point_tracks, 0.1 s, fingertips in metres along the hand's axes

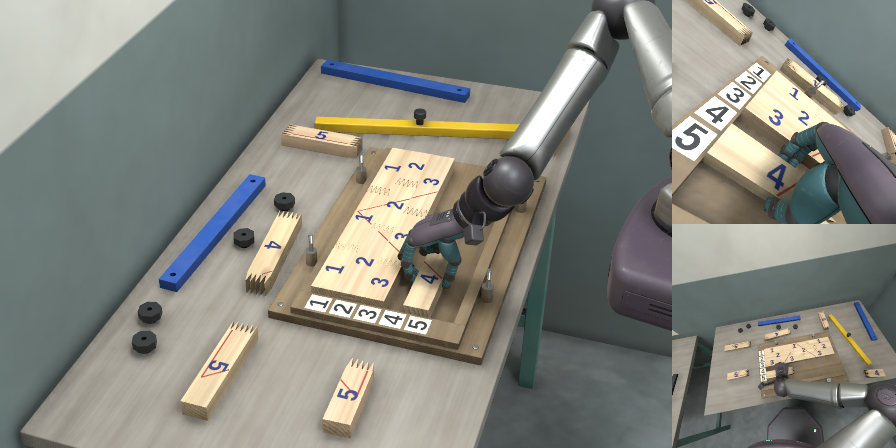R 156 90 1774, 2 81 59, -94 -18 28, 37, tips 14 19 124, 23 71 125, 5 71 125, -10 43 56, -22 41 51. Base. Camera 1148, -2 -81 -59
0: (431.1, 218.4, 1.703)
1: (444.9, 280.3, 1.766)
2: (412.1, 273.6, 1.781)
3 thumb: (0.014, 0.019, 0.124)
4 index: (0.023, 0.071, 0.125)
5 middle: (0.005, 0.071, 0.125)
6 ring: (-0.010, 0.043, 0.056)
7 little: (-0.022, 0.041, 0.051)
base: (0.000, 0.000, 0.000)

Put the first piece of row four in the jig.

0: (432.1, 219.5, 1.701)
1: (447.2, 281.7, 1.763)
2: (411.8, 274.6, 1.779)
3 thumb: (0.014, 0.017, 0.124)
4 index: (0.023, 0.074, 0.125)
5 middle: (0.005, 0.074, 0.125)
6 ring: (-0.010, 0.043, 0.055)
7 little: (-0.021, 0.041, 0.051)
